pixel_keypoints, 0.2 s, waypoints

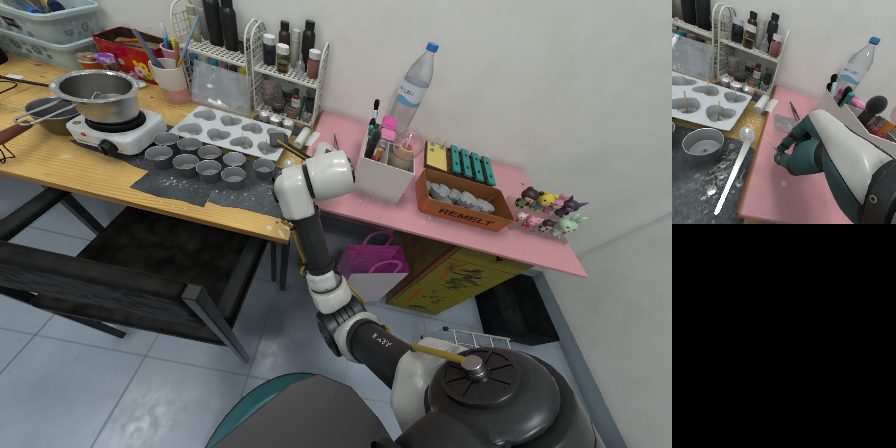R -66 -136 581, -43 21 88, 37 -85 38, 0, tips 15 40 125, 17 53 126, 6 44 70, -10 41 62, -21 39 57. Base. Head -38 36. Camera 430, 21 -59 -78

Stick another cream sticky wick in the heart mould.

R497390509473424502477416504t500504499i501496499m500500500r500500500l501500500 B500500500
